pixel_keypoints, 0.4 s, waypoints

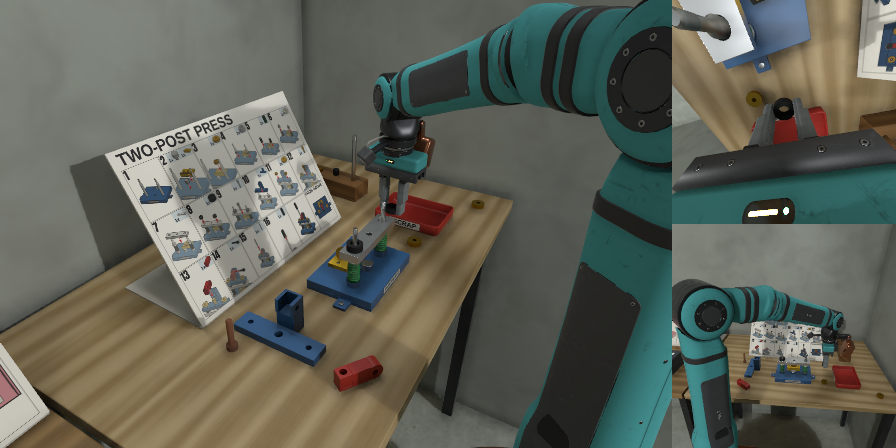R 115 -37 960, -1 86 51, -83 -29 48, 26. Camera 530, 1 -86 -51

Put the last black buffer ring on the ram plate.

R554339364554438379544434366
